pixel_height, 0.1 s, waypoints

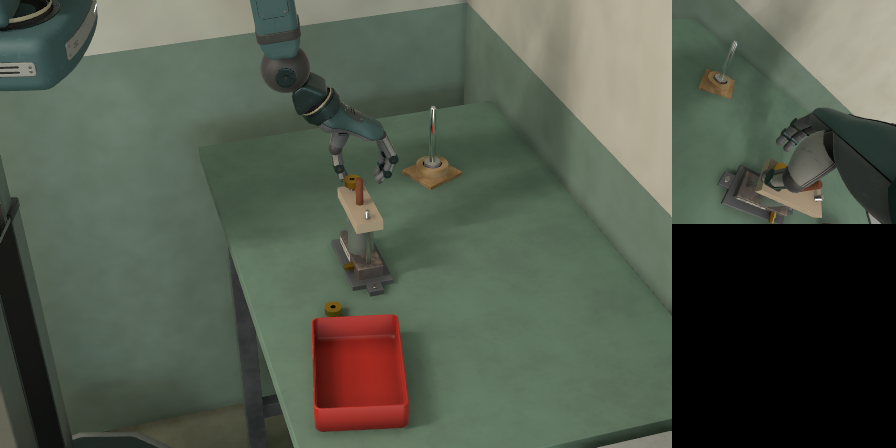R 8 949 1569, 0 100 0, 100 0 7, 42, tips 19 18 125, 24 75 125, 7 75 125. Base. Camera 1090, -2 55 83, 100 4 0

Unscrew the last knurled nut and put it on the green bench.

R353177141500503500494t497500500i499495500m500495500 B500500500
